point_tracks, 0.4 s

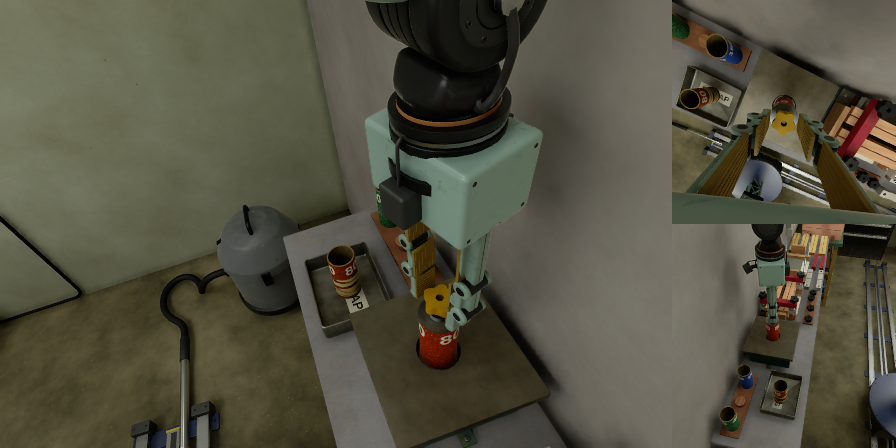R 128 86 473, 17 69 70, 54 53 -65, 49. Base. Camera 659, -17 -69 -70
0: (441.6, 226.3, 0.389)
1: (420.1, 276.1, 0.495)
2: (460.3, 312.5, 0.451)
base: (0.000, 0.000, 0.000)

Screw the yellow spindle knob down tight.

0: (441.7, 226.2, 0.389)
1: (413.6, 282.7, 0.490)
2: (466.7, 304.9, 0.456)
